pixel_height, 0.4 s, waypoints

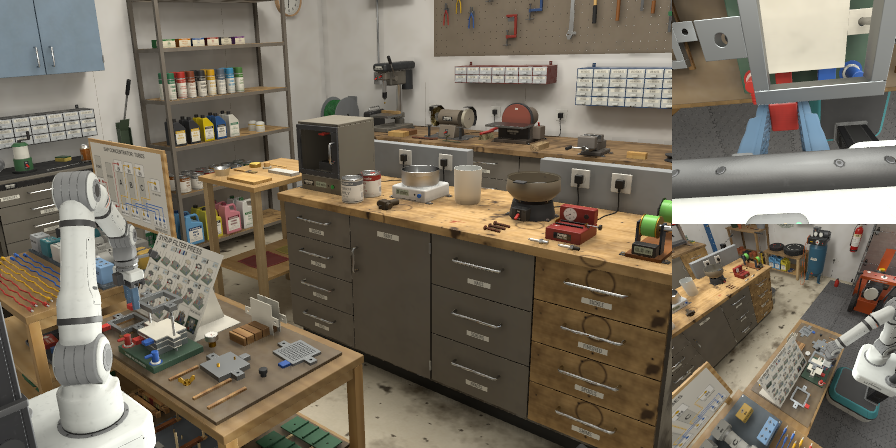R -668 764 1749, 0 100 0, 72 0 -69, 25. Base. Camera 954, -1 29 96, 100 5 0

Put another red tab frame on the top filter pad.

R133310168500500499475 B500500500
